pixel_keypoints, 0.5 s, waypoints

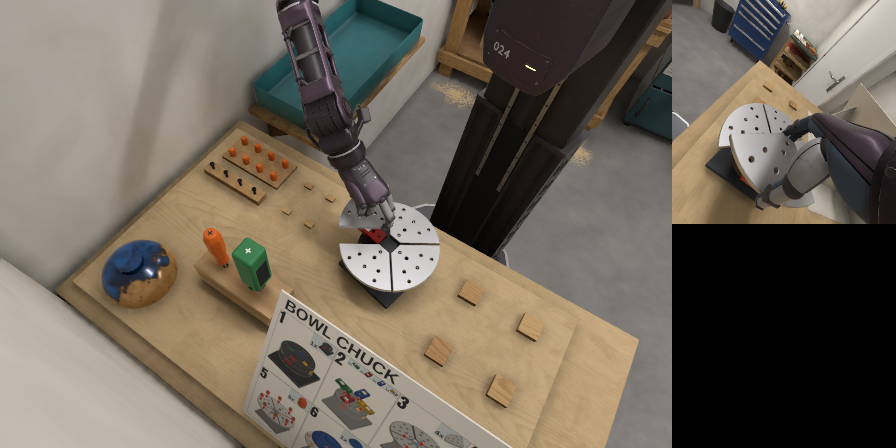R 64 -30 814, 0 52 85, 69 62 -38, 76, tips 12 -5 104, 20 84 105, 5 84 105, -8 36 47, -18 35 43. Base. Camera 854, 2 -51 -86

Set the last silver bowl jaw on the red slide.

R536434542517471533547509542t501525501i499487502m500488500r500500500l501499500 B500499500
